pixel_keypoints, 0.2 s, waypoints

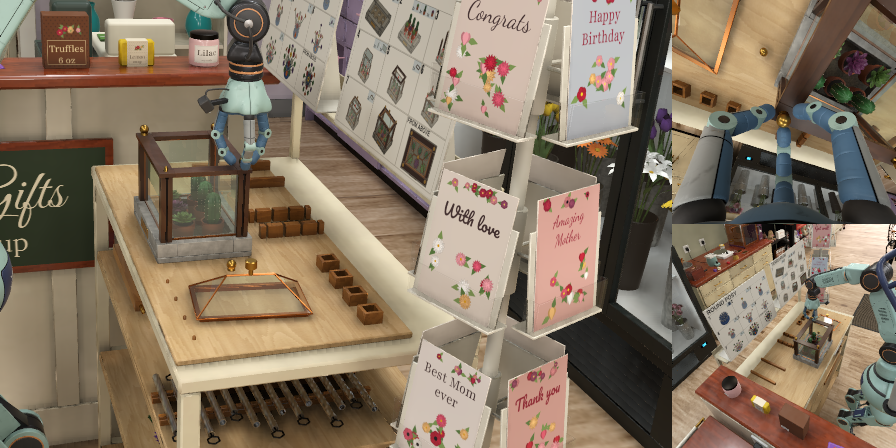R -167 -117 1754, -7 92 38, -28 -39 88, 25, tips 0 -20 146, 18 10 146, -18 10 146. Base. Camera 1617, 7 -92 -38

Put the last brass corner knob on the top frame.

R409293496410396495405383498t500500500i500500500m500500500 B500500500
